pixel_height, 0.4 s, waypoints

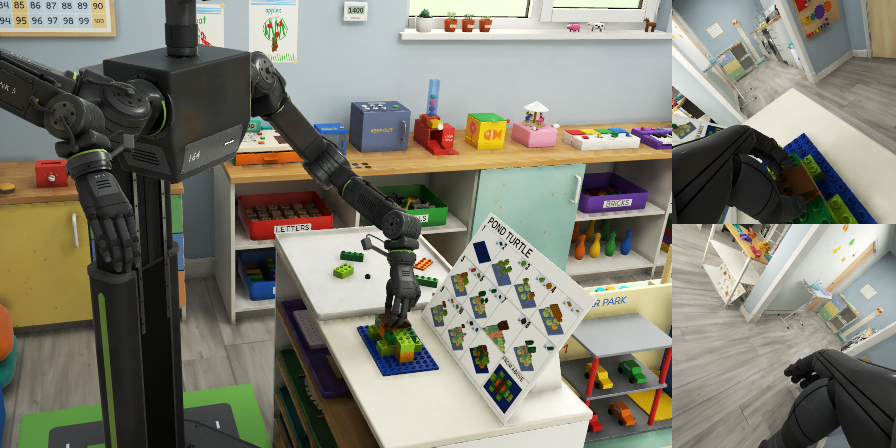R -301 489 992, -1 100 0, 63 1 -78, 81, tips 13 -10 103, 18 89 104, 3 90 105, -11 90 102, -24 88 86. L 165 833 1417, -17 98 -4, -26 0 97, 27, tips 13 -19 105, 20 -58 106, 5 -58 105, -9 -36 47, -18 -35 42. Base. Camera 910, 2 40 92, 100 -5 0

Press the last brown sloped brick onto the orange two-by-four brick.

R117248421t500500500 L390317072500500500485t501483496i499509497m500508497r500501501l501501501 B500500500
